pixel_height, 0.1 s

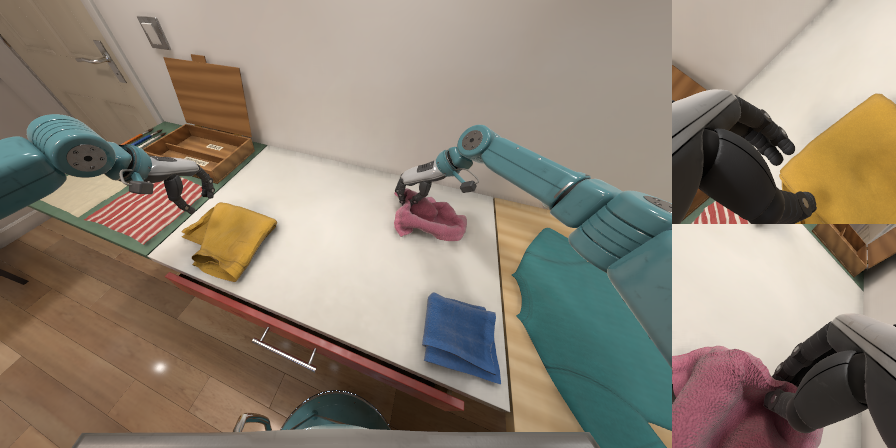R 211 456 465, 2 100 -1, -92 2 39, 0, tips 17 43 122, 21 57 125, 5 56 124. L -322 369 381, 0 100 -1, -34 -1 -94, 40, tips 15 -19 124, 21 -74 125, 4 -74 125. Base. Head 0 50. Camera 624, 0 77 64, 100 0 0

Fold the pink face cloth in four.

R410194200500504501500t504530483i499474487m500489494 L198200255500500500501t500499500i500500500m500500500 B500500500
